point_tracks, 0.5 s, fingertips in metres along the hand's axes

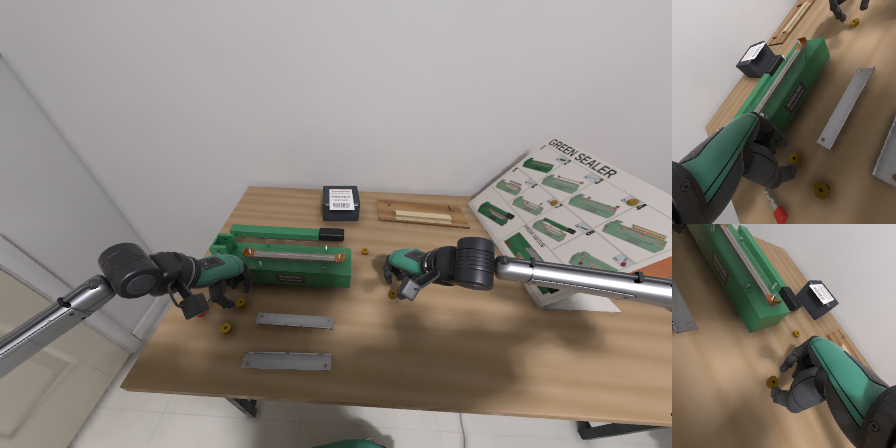R 138 147 523, -3 75 66, -45 -60 66, 15, tips 15 26 124, 15 67 126, 6 43 74, -10 40 66, -21 39 60. L -217 158 496, -2 75 66, -54 54 -64, 15, tips 15 -25 124, 15 -68 125, 6 -43 74, -10 -40 66, -21 -39 59. Base. Head -10 33. Camera 489, 2 -75 -66
0: (406.4, 251.4, 0.444)
1: (398.9, 291.8, 0.512)
2: (389.5, 280.2, 0.535)
3 thumb: (0.015, 0.026, 0.124)
4 index: (0.015, 0.067, 0.126)
5 middle: (0.006, 0.043, 0.074)
6 ring: (-0.010, 0.040, 0.066)
7 little: (-0.021, 0.039, 0.060)
10: (220.2, 259.2, 0.417)
11: (230.5, 300.5, 0.485)
12: (243.6, 288.5, 0.507)
13 thumb: (0.015, -0.025, 0.124)
14 index: (0.015, -0.068, 0.125)
15 middle: (0.006, -0.043, 0.074)
16 ring: (-0.010, -0.040, 0.066)
17 little: (-0.021, -0.039, 0.059)
base: (0.000, 0.000, 0.000)
head: (-0.174, 0.577)

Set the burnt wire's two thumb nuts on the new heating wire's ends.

0: (404.3, 256.7, 0.454)
1: (397.7, 295.8, 0.521)
2: (388.4, 283.9, 0.544)
3 thumb: (0.015, 0.025, 0.125)
4 index: (0.015, 0.068, 0.126)
5 middle: (0.007, 0.044, 0.073)
7 little: (-0.021, 0.040, 0.059)
10: (222.0, 264.6, 0.427)
11: (231.8, 304.4, 0.494)
12: (244.7, 292.4, 0.517)
15 middle: (0.007, -0.043, 0.073)
16 ring: (-0.010, -0.040, 0.065)
